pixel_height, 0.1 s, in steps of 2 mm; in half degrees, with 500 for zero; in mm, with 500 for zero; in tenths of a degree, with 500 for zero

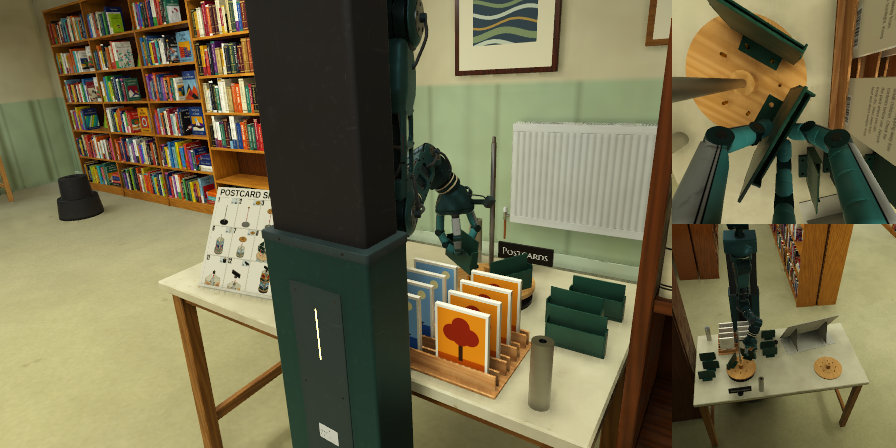R 264 477 1133, 5 99 -13, -94 1 -33, 16, tips 0 -23 153, 11 7 150, -11 6 151. Base. Camera 1333, -3 32 95, 100 8 0

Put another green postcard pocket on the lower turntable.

R462257419488494496485t500521490i496487495m506487495 B500500500
